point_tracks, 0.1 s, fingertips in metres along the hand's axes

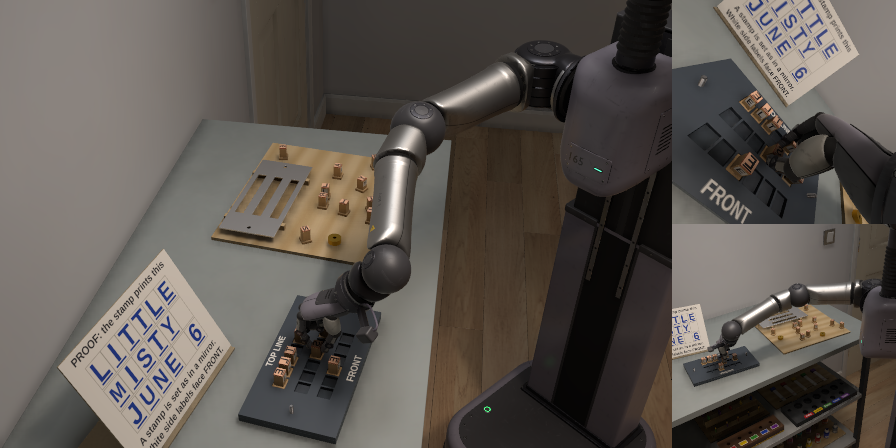R -29 190 1230, -2 78 62, -95 -20 22, 5, tips 13 28 104, 13 53 105, 5 38 53, -8 37 46. Base. Camera 935, 0 -80 -61
0: (317.5, 287.6, 1.155)
1: (324.2, 345.4, 1.227)
2: (309.3, 341.6, 1.233)
3 thumb: (0.013, 0.028, 0.104)
4 index: (0.013, 0.053, 0.105)
5 middle: (0.005, 0.038, 0.053)
6 ring: (-0.008, 0.037, 0.046)
base: (0.000, 0.000, 0.000)

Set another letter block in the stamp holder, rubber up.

0: (317.3, 288.1, 1.156)
1: (325.1, 346.0, 1.227)
2: (308.3, 341.8, 1.233)
3 thumb: (0.013, 0.026, 0.104)
4 index: (0.013, 0.054, 0.105)
